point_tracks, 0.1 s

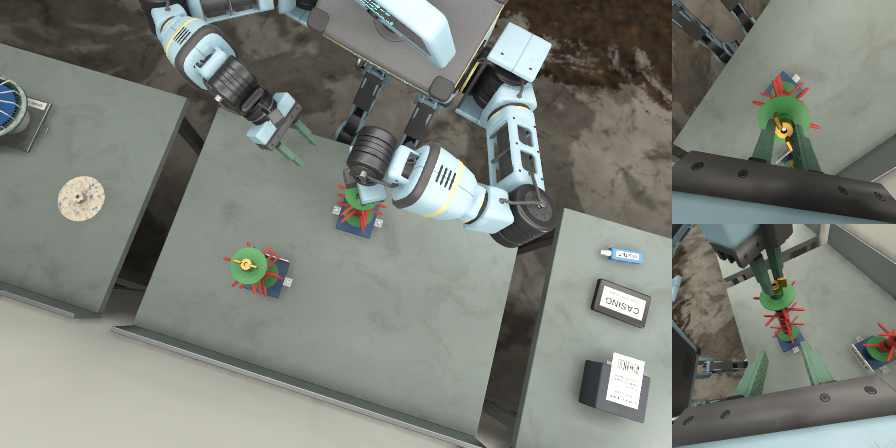R -67 -158 916, 60 51 62, -53 83 -18, 46. L 60 -76 916, 0 20 98, 22 96 -20, 23. Camera 1960, 0 -20 -98
0: (265.2, 112.7, 0.842)
1: (312.3, 137.8, 0.922)
2: (295.8, 162.3, 0.910)
10: (367.1, 169.6, 0.798)
11: (365.2, 197.1, 0.912)
12: (360.7, 178.5, 0.920)

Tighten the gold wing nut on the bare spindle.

0: (265.2, 112.7, 0.842)
1: (312.3, 137.7, 0.922)
2: (295.8, 162.2, 0.910)
10: (367.1, 170.1, 0.798)
11: (362.6, 206.3, 0.907)
12: (363.4, 170.4, 0.924)
